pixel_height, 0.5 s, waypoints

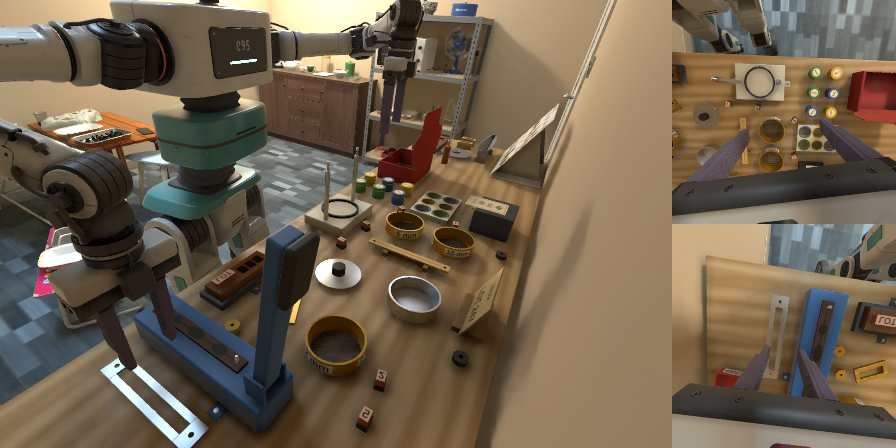R -254 421 323, 0 100 -1, 54 0 84, 52. L 165 231 931, 0 100 0, 38 0 93, 128. Base. Camera 524, 3 52 85, 100 -5 0

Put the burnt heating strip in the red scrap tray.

R165302099500500500500 L390122294 B500500500
